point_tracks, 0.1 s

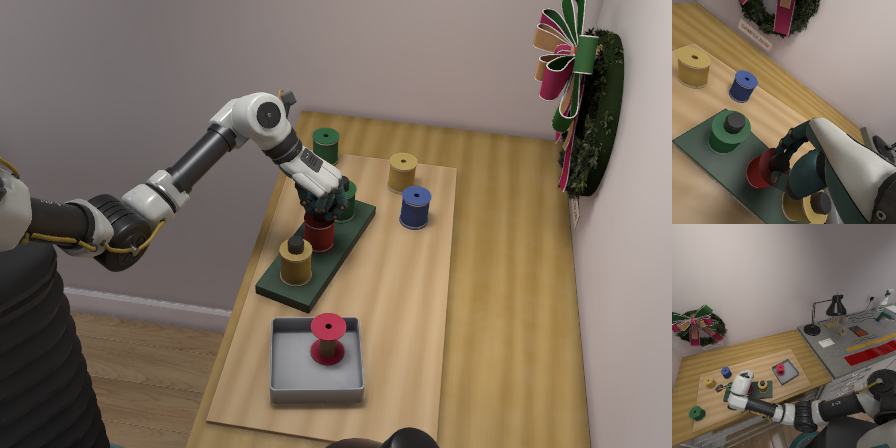R -30 -27 1432, -3 73 68, 96 20 -17, 22, tips 15 28 124, 24 64 125, 7 65 125, -10 43 56, -22 42 51. Base. Camera 1945, 3 -74 -67
0: (320.0, 156.4, 1.350)
1: (307.8, 206.0, 1.435)
2: (329.9, 210.5, 1.428)
3: (0.015, 0.028, 0.124)
4: (0.024, 0.064, 0.125)
5: (0.007, 0.065, 0.125)
6: (-0.010, 0.043, 0.056)
7: (-0.022, 0.042, 0.051)
base: (0.000, 0.000, 0.000)

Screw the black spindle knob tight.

0: (320.0, 156.4, 1.352)
1: (313.1, 205.0, 1.439)
2: (323.9, 211.9, 1.426)
3: (0.017, 0.041, 0.121)
4: (0.023, 0.057, 0.123)
5: (0.006, 0.058, 0.123)
6: (-0.011, 0.043, 0.056)
7: (-0.021, 0.041, 0.051)
